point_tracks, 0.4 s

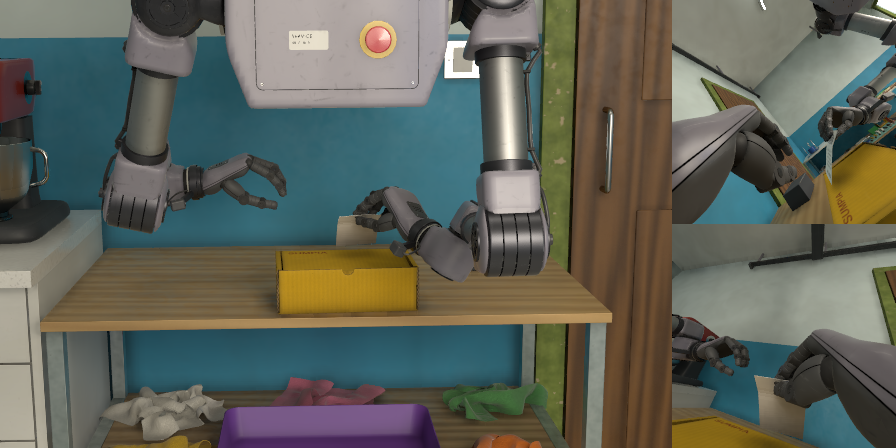R 46 -13 1854, -68 19 71, -3 -97 24, 0, tips 15 42 124, 21 52 125, 5 53 125, -11 54 121, -29 51 109. L -113 -51 1925, 83 52 19, -55 81 22, 14, tips 15 -32 125, 22 -61 125, 5 -62 125, -12 -62 122, -31 -63 110. Base. Camera 1309, -1 -98 -18
0: (409.4, 202.0, 1.768)
1: (361.0, 221.3, 1.851)
2: (360.6, 210.5, 1.856)
3: (0.015, 0.042, 0.124)
4: (0.021, 0.052, 0.125)
5: (0.005, 0.053, 0.125)
6: (-0.011, 0.054, 0.121)
7: (-0.029, 0.051, 0.109)
10: (219.5, 161.3, 1.903)
11: (269.5, 203.1, 1.929)
12: (279.5, 188.1, 1.922)
13: (0.015, -0.032, 0.125)
14: (0.022, -0.061, 0.125)
15: (0.005, -0.062, 0.125)
16: (-0.012, -0.062, 0.122)
17: (-0.031, -0.063, 0.110)
base: (0.000, 0.000, 0.000)

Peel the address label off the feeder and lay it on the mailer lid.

0: (406.1, 203.3, 1.764)
1: (357.1, 222.4, 1.846)
2: (356.6, 211.6, 1.850)
3: (0.017, 0.051, 0.121)
4: (0.021, 0.046, 0.123)
5: (0.005, 0.048, 0.123)
6: (-0.012, 0.053, 0.121)
7: (-0.029, 0.050, 0.110)
10: (219.7, 161.3, 1.903)
11: (269.7, 203.0, 1.929)
12: (279.6, 188.0, 1.922)
13: (0.015, -0.032, 0.124)
14: (0.021, -0.062, 0.125)
17: (-0.032, -0.064, 0.110)
